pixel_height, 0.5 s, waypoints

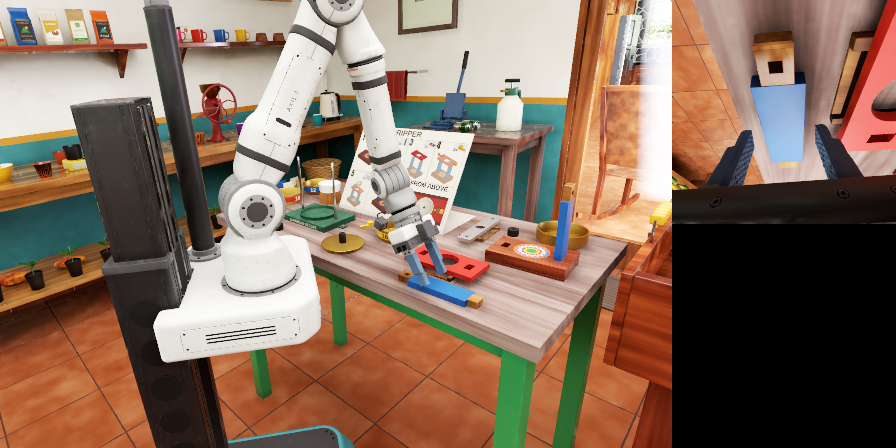R 182 439 801, 35 87 -35, 69 0 72, 59. Base. Camera 477, -2 36 93, 100 6 0

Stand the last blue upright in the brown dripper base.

R433282018500500499500
